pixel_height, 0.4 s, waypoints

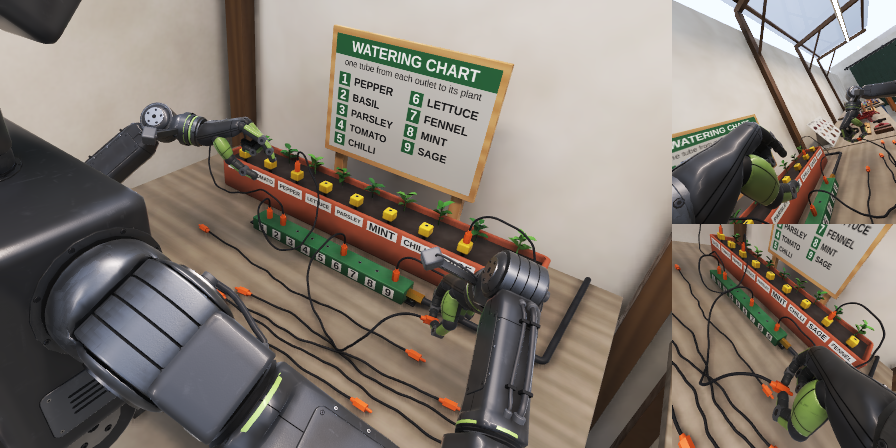R 206 549 536, -27 96 -1, 19 6 98, 2, tips 18 34 106, 20 57 108, 6 44 63, -10 43 56, -22 41 51. L -115 410 804, 72 64 -27, -67 74 -2, 23, tips 15 -20 124, 15 -73 125, 6 -44 74, -10 -40 66, -21 -39 60. Base. Camera 664, 4 56 83, 100 -8 0

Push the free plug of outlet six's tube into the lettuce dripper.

R361270153502481522499t500504497i501492496m500500500r500500500l501499501 L260164254500500500499t500500500i500500500m499500500r499500500l500500500 B500500500
